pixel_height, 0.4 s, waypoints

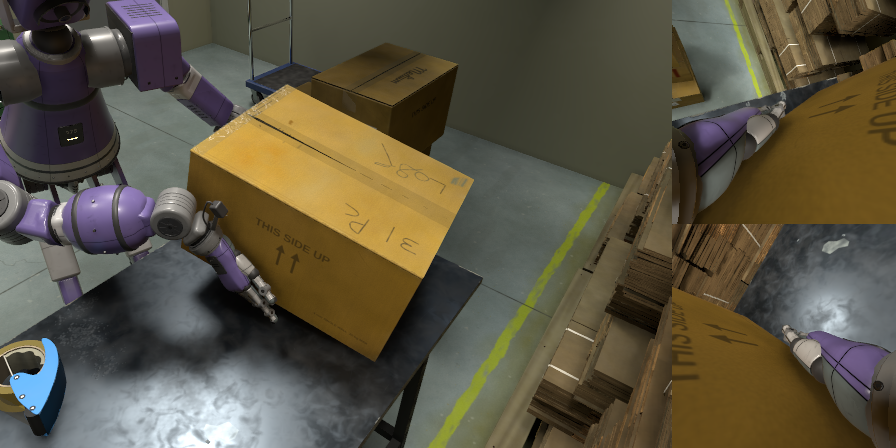R -67 699 762, 74 38 56, 13 73 -67, 3, tips 55 104 74, 26 142 99, 3 102 126, -14 79 120. L 32 698 970, 1 37 -93, -63 -72 -29, 20, tips 55 -104 74, 27 -144 97, 4 -133 116, -13 -105 118. Camera 788, 4 61 79, 100 -7 0

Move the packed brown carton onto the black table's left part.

R280259090490506509498i501502497m502497500r505499503 L324210088514492500506t501500500i500500500m500487493r497475489
